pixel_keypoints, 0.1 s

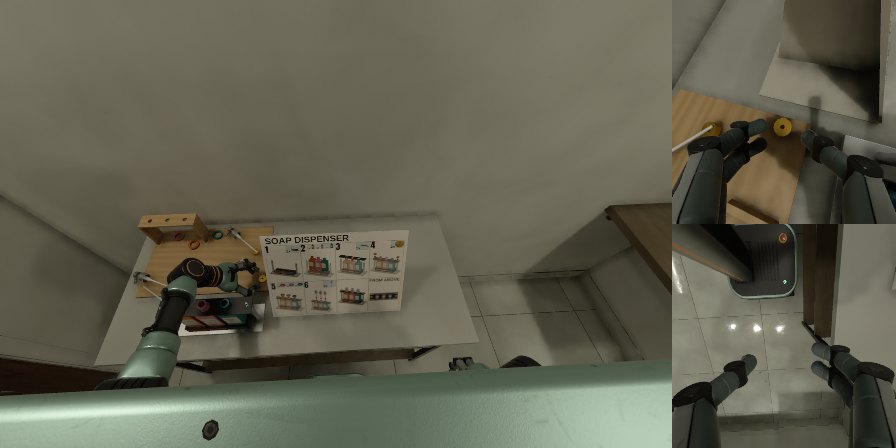R 299 391 614, 0 56 83, -5 -83 56, 59, tips 0 -39 145, 12 38 146, -12 38 146. L -273 182 875, 48 21 85, 30 87 -38, 36, tips 0 27 145, 12 -26 146, -12 -26 146. Base. Camera 1685, 0 -56 -83

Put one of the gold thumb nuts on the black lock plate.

R649743500632780497620714503t500500500i500501500m500501500 L392577515424593512420565516t500501500i500500500m500500500 B500500500
